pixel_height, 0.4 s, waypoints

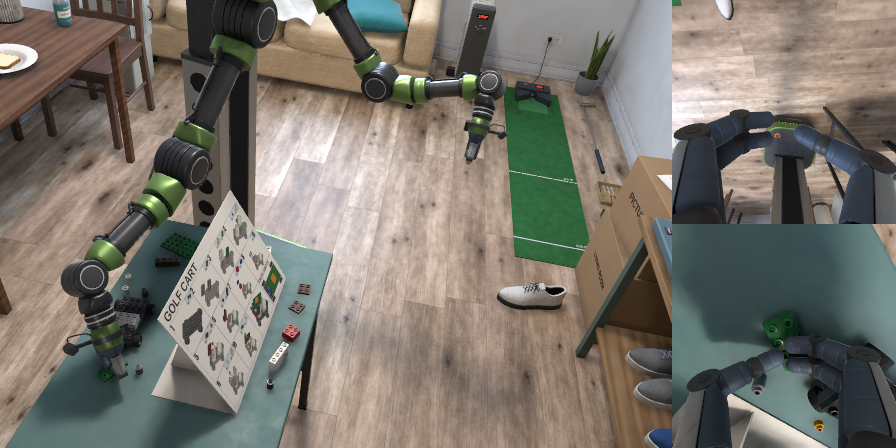R -380 1133 789, 0 100 0, -62 0 79, 1, tips 0 -9 128, 12 9 129, -12 9 130. L 514 982 1514, 0 100 0, -32 0 -95, 20, tips 0 19 129, 12 -18 131, -12 -18 131. Base. Camera 1142, 7 64 76, 99 -10 0

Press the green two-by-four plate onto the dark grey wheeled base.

R113366013500500500514t500493501i500506501m500507501 L468160160500500500501t500500500i500500500m500500500
